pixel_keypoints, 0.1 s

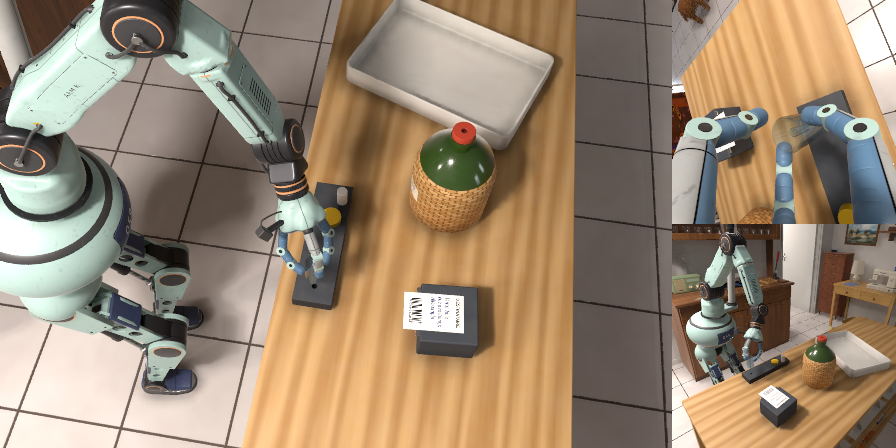R -40 77 1381, 24 88 41, -29 -33 90, 39, tips 0 -26 146, 25 14 147, -24 14 147. Base. Camera 1381, 0 -49 -87

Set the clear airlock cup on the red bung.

R461475500481567505475553495t500500500i496499498m504498499 B500500500
